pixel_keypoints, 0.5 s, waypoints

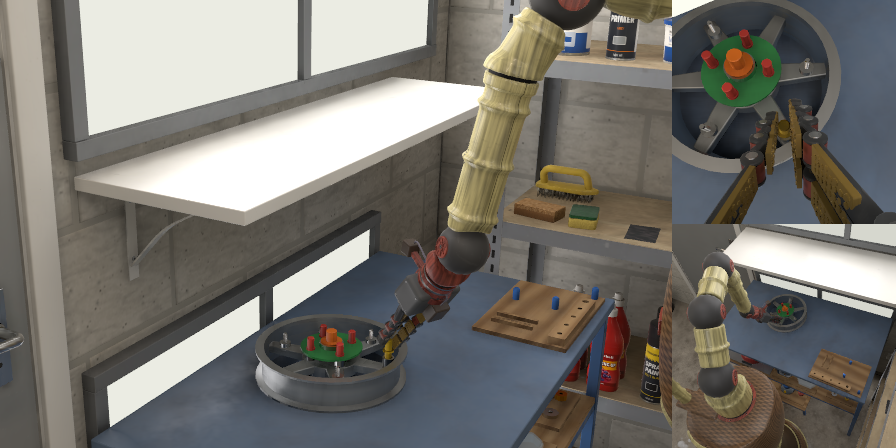R 97 199 1636, -37 58 73, 82 -16 55, 11. Base. Camera 819, 2 -95 -32

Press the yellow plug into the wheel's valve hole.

R586635504551688505562682503 B500500500
